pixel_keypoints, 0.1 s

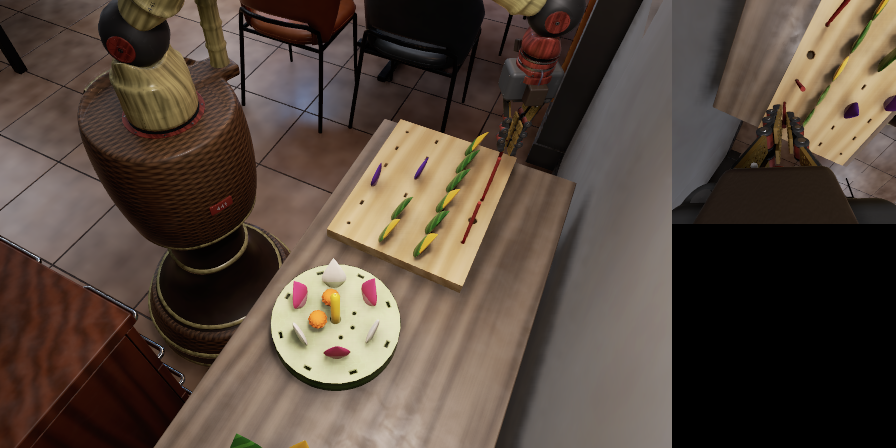R 341 -163 960, 1 60 80, -100 4 -1, 6. Base. Camera 1640, -1 -60 -80

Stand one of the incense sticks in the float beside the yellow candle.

R687299494677373495661374495 B500500500
